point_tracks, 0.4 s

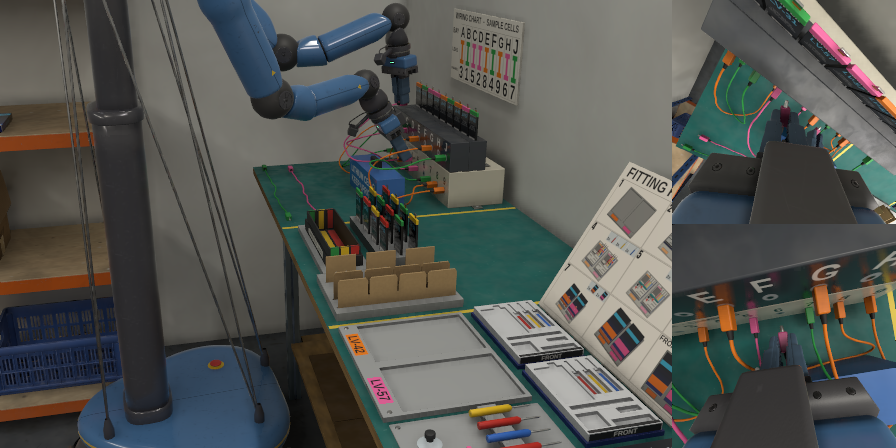R 183 -187 1993, 49 77 42, 23 35 -91, 12. L 184 -351 2081, 11 91 40, 65 24 -72, 12. Base. Camera 622, -1 -94 -35
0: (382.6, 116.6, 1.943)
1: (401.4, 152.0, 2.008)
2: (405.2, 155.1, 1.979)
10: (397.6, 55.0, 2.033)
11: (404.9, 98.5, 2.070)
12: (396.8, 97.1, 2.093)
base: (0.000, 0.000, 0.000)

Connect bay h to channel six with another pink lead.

0: (387.1, 130.3, 1.961)
1: (406.4, 165.4, 2.021)
2: (408.8, 167.5, 2.002)
10: (397.6, 55.0, 2.033)
11: (403.4, 98.2, 2.074)
12: (398.3, 97.4, 2.089)
